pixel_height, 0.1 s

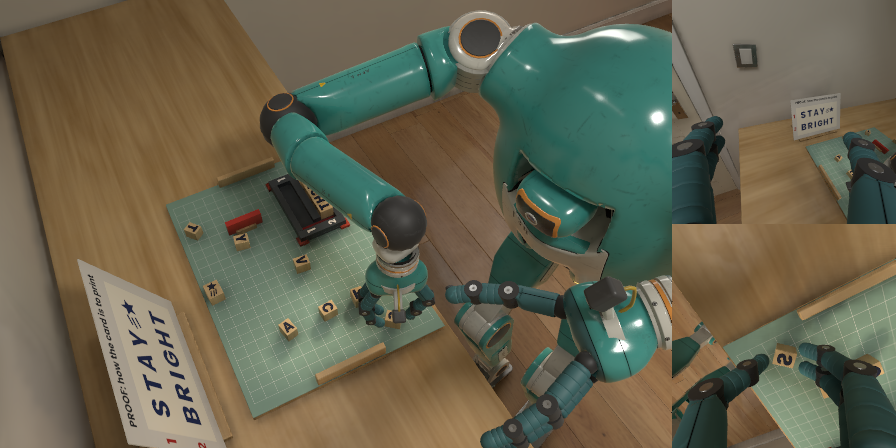R 51 856 490, 0 100 0, -100 0 -4, 32, tips 0 -25 146, 12 24 147, -12 24 147. L 105 522 245, -93 35 -10, -10 0 99, 126, tips 0 75 145, 12 -74 147, -12 -74 147. Base. Camera 904, -4 78 62, 100 5 0

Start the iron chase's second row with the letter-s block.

R393316037500500500490t500506500i500494500m500494500 L478361382
